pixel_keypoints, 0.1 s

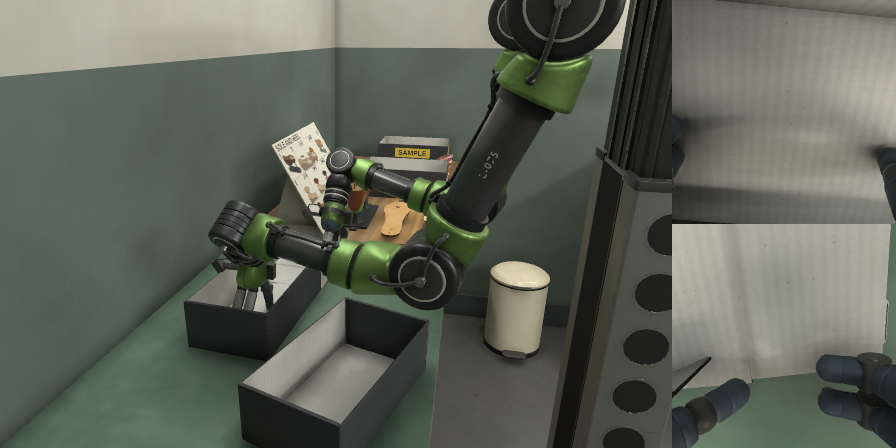R -9 89 1310, -3 94 34, 29 -32 90, 40, tips 0 -29 130, 12 27 131, -12 28 130. L -162 194 1042, -4 94 35, 29 -32 90, 126, tips 0 74 146, 12 -75 146, -12 -76 146. Base. Camera 552, 0 -94 -34

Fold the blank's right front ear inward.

R477489484472563486479551482t500500500i500500500m500499499 L418568503433627497403675503t500485505i500503501m500506502 B500500500
